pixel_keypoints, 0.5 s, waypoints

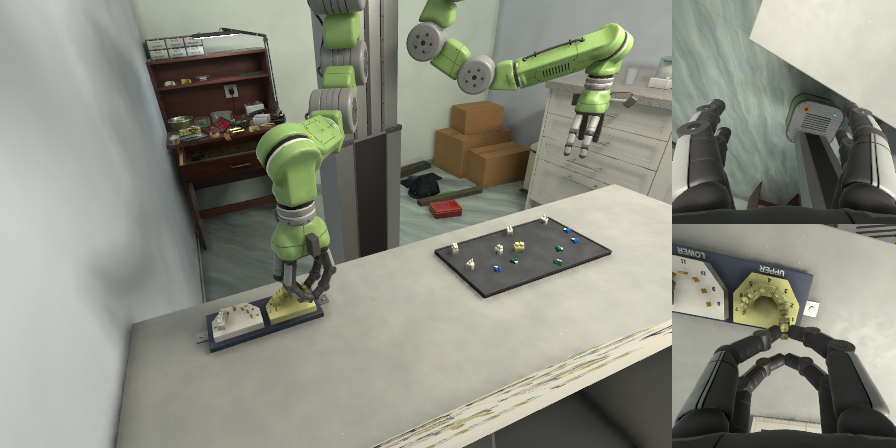R -51 118 669, 7 86 50, 83 -32 45, 3, tips 18 -9 146, 18 11 146, -18 6 144, -18 -6 144. L 687 -223 1039, 8 86 50, -66 42 -62, 126, tips 18 74 147, 18 -74 147, -18 -74 147, -18 74 147. Base. Camera 504, -7 -86 -50

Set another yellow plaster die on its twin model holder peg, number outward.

R464522517467607516475602512t500509496i500485494m500491496r500509496 L755314500 B500500500
